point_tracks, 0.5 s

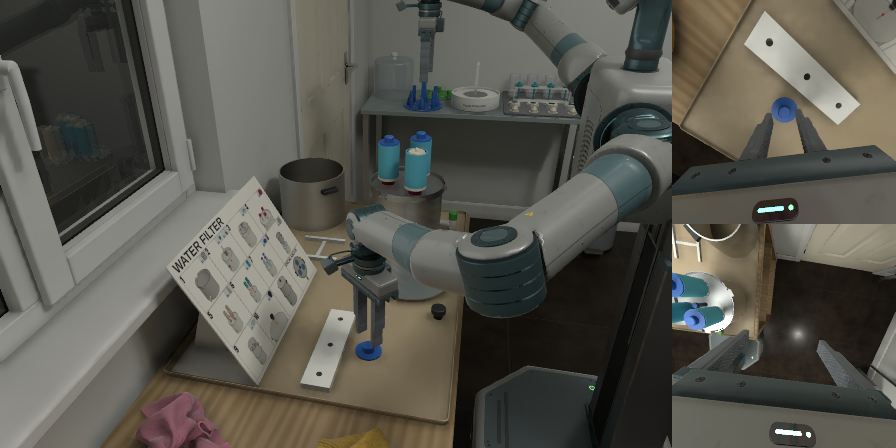R 279 -466 1635, 3 88 48, 25 -47 84, 128. L 69 228 1108, 3 88 48, -55 -39 74, 42. Base. Camera 790, -3 -88 -48
0: (427.5, 31.1, 1.578)
1: (422.7, 77.7, 1.573)
2: (428.0, 66.7, 1.698)
10: (367.9, 285.1, 1.051)
11: (359.3, 324.3, 1.131)
12: (376.9, 340.2, 1.086)
base: (0.000, 0.000, 0.000)

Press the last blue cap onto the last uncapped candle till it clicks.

0: (427.5, 31.1, 1.578)
1: (422.7, 77.6, 1.573)
2: (428.0, 66.6, 1.698)
10: (367.7, 284.9, 1.052)
11: (359.0, 324.0, 1.133)
12: (376.6, 340.0, 1.087)
